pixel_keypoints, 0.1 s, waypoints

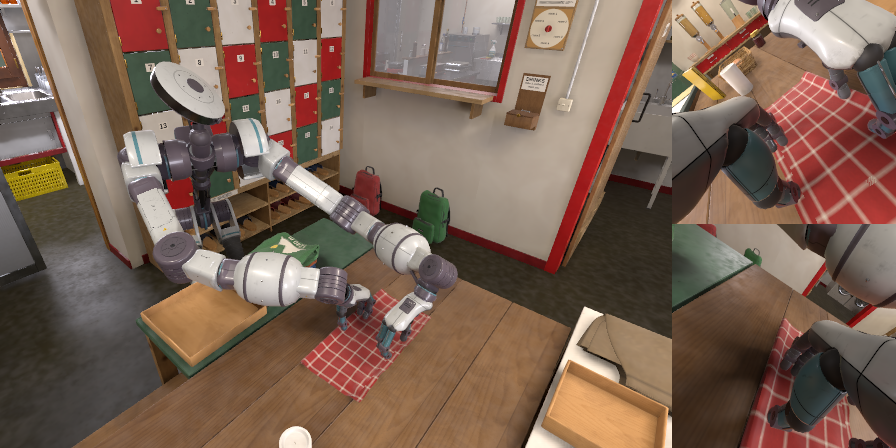R 55 300 1197, 0 85 53, 71 -37 59, 61, tips 21 17 153, 30 99 154, 6 99 155. L 172 350 1111, -5 87 49, 76 -29 58, 62, tips 21 -17 153, 30 -99 155, 6 -99 154. Base. Camera 902, 2 -86 -51

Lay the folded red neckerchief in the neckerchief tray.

R516598501507650504523632499t500500500i500500500m500500500 L563633500568667504548689500t500500500i500500500m500501500 B500500500
